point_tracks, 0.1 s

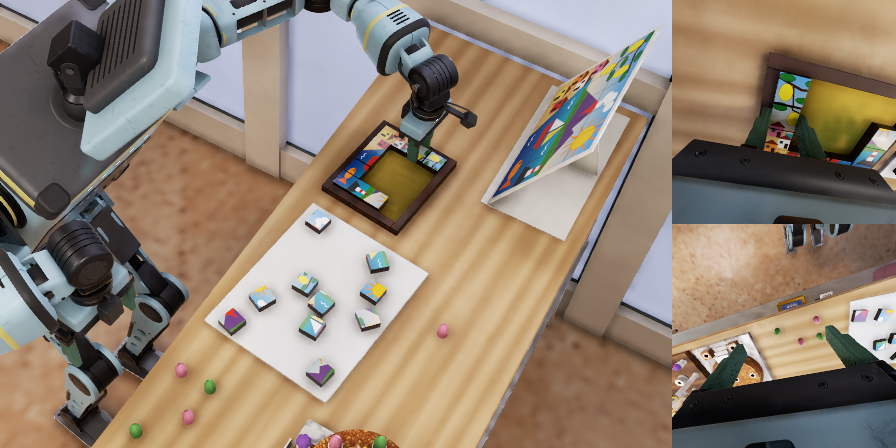R -356 161 1529, -5 58 81, 57 -66 50, 110. L 166 -150 2014, -6 57 82, -58 64 -49, 35. Base. Camera 1579, 5 -58 -81
0: (89.1, 287.3, 1.431)
1: (71.3, 359.6, 1.496)
2: (129.6, 299.0, 1.561)
10: (425.8, 108.6, 1.916)
11: (410.3, 156.8, 2.001)
12: (425.2, 140.2, 2.028)
base: (0.000, 0.000, 0.000)

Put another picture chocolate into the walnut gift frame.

10: (425.6, 108.8, 1.917)
11: (408.9, 158.7, 1.999)
12: (426.4, 139.0, 2.031)
